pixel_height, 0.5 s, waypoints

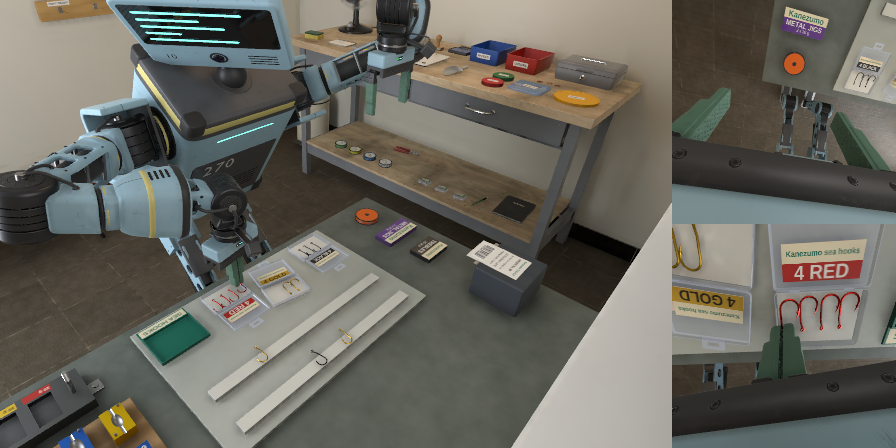R -199 653 720, 0 100 1, -55 1 -83, 1. L 128 370 1025, 0 100 0, -69 0 -72, 110. Base. Camera 687, 1 57 82, 100 -2 0

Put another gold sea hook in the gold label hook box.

R236277037500500500515 L386102317 B500500500
